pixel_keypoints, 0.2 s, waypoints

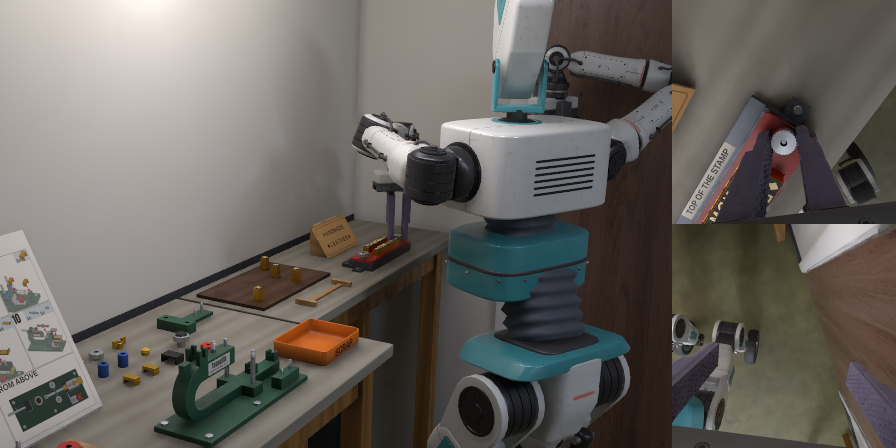R 519 -144 2252, -2 97 24, 82 -12 56, 128. L 157 28 2358, -3 97 24, 97 -3 22, 24. Base. Camera 632, 2 -97 -24

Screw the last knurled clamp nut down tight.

R713338500 L563446500564515497557514504 B500500500
